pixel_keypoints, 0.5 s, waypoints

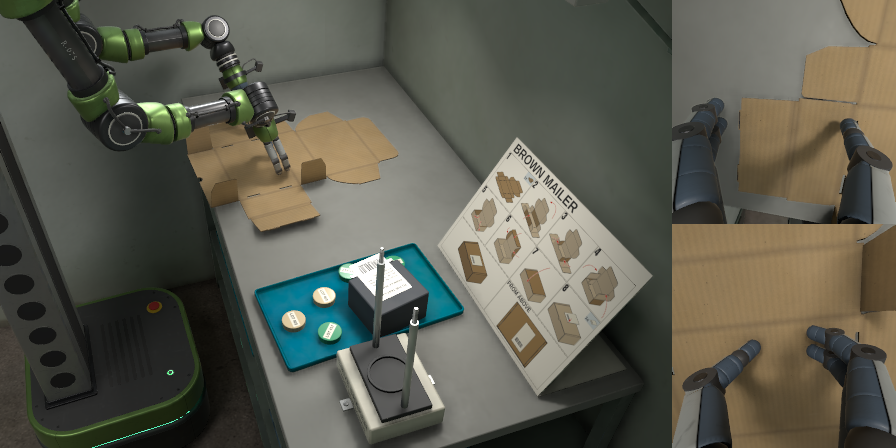R -151 -163 1698, 24 69 68, 39 58 -72, 51, tips 0 -35 146, 12 33 147, -12 33 147. L -246 -322 1853, 23 62 75, 40 65 -65, 126, tips 0 73 146, 12 -72 147, -12 -72 147. Base. Camera 1814, 0 -75 -66

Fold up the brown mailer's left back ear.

R427358504436401506446424503t500496500i500500500m500502502 L409256531432324536414283530t500502499i500499500m500498499 B500500500
